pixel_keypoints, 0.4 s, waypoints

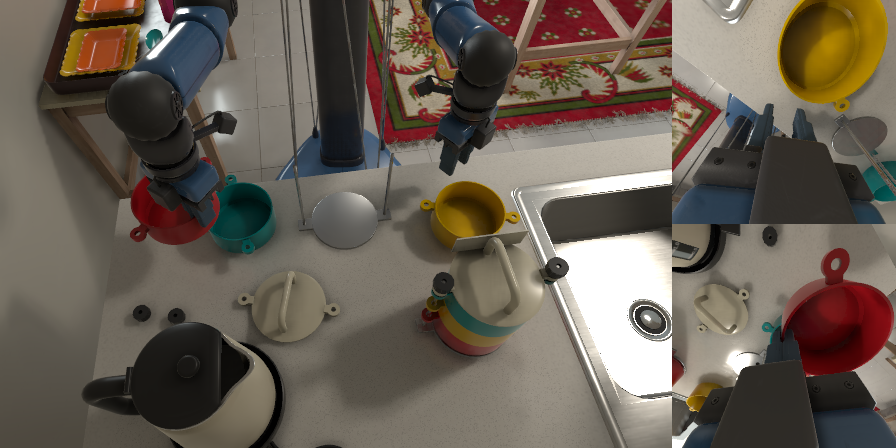R -207 -15 677, 3 52 85, -86 -43 29, 4. L 219 -116 807, 2 53 85, -75 57 -33, 30. Base. Camera 724, -3 -51 -86

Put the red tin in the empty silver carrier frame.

R390380370415475388407462391 L651338470631428466636398478 B500500500
